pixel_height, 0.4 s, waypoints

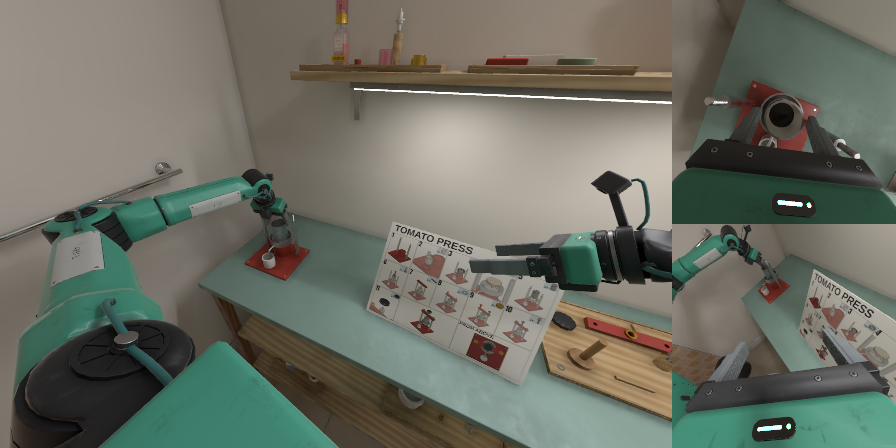R 270 272 279, -60 58 56, 78 25 57, 110. L -224 492 704, 9 92 37, 97 0 -23, 68. Base. Camera 657, 0 58 81, 100 0 0

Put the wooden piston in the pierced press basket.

R492256385 L262215250501502509500 B500500500
